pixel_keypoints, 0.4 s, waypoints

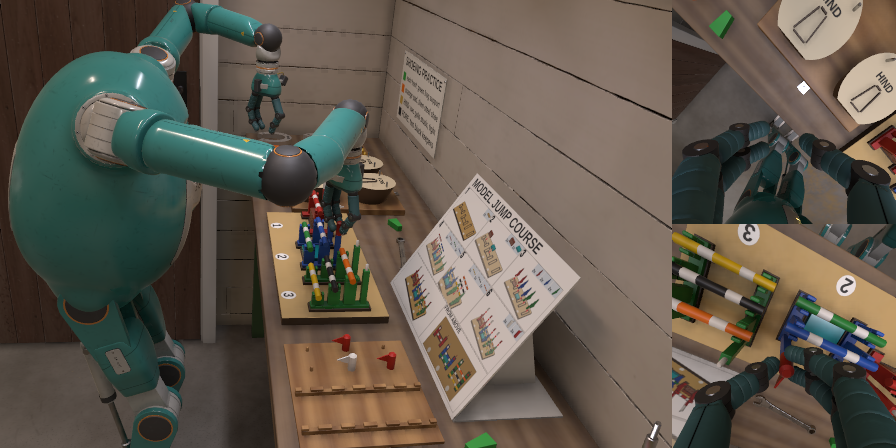R 9 3 1317, -8 90 43, -61 -39 69, 4, tips 0 -12 146, 12 9 146, -12 10 147. L -193 -266 1695, -8 90 43, 80 31 -51, 28, tips 0 23 145, 12 -22 146, -12 -22 147. Base. Camera 685, 9 -90 -42

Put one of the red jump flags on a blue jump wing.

R508416497510501492498489502t500490500i500513500m500512500 L430288500436357499422350501t500501500i500500500m500500500 B500500500
